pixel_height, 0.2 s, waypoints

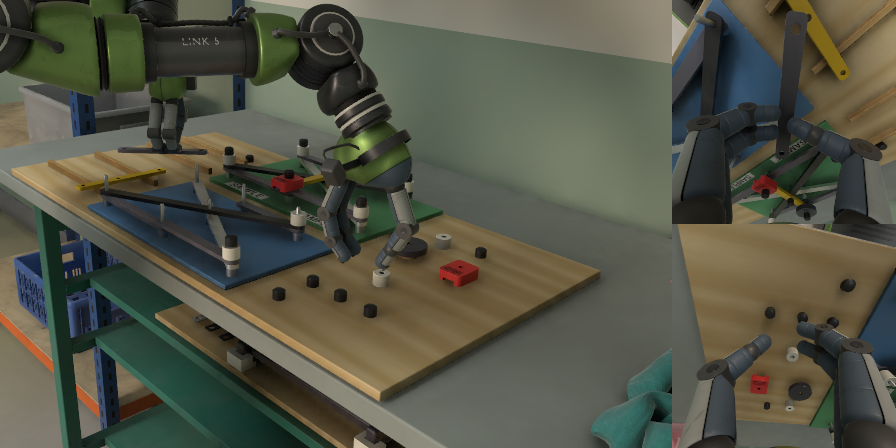R 48 346 788, -1 100 1, -85 -1 52, 28, tips 0 -23 146, 12 22 147, -12 22 147. L -250 341 1150, 0 100 0, 7 0 100, 6, tips 0 12 129, 12 -12 131, -12 -12 131. Base. Camera 429, 1 37 93, 100 -4 0

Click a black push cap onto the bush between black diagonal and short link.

R375275064499507499501t500500500m500500500 L192155088499533499494t500486490i500512493m500512493 B500500500
